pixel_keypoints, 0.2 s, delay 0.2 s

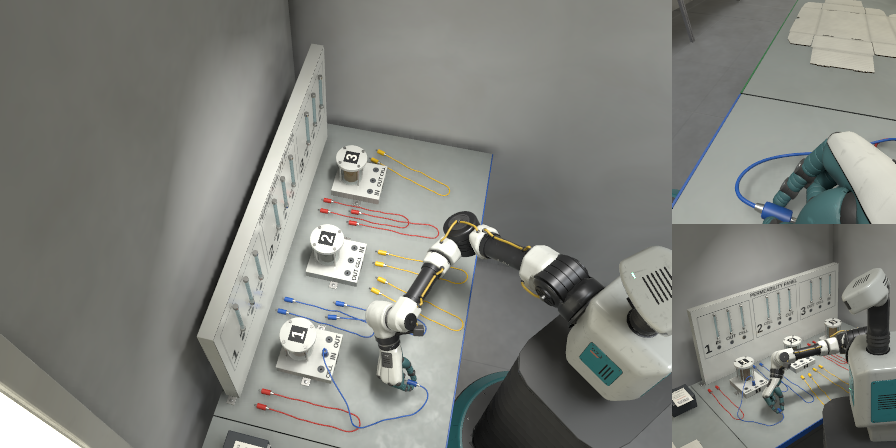R 203 428 1747, 54 52 66, -32 85 -41, 2, tips 17 34 124, 16 58 126, 6 45 62, -10 43 56, -22 42 51. Base. Camera 1762, -1 -53 -85

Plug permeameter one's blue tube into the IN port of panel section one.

R532705514555728512553735513t501512497i502487495m500500500r500500500l500500500 B500500500
